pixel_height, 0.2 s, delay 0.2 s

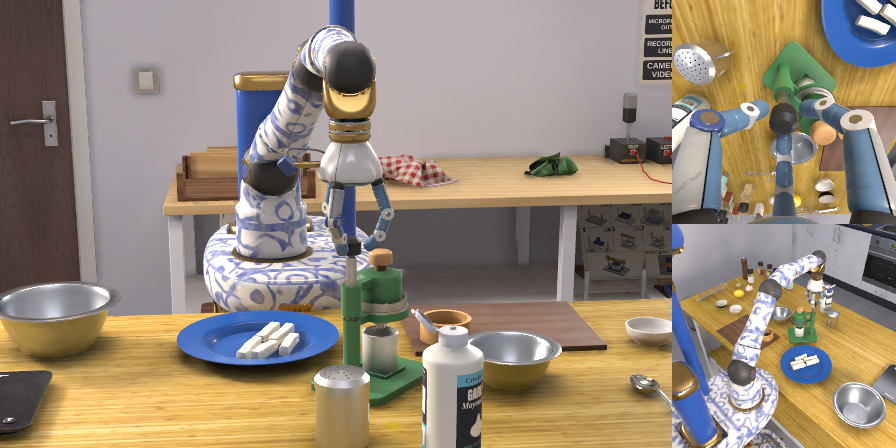R 17 405 1547, 0 100 0, 45 0 89, 37, tips 0 -26 147, 23 13 147, -23 14 147. Base. Camera 641, 0 24 97, 100 1 0

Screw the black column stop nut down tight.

R350241236500501500486t500506500i494496500m506496500
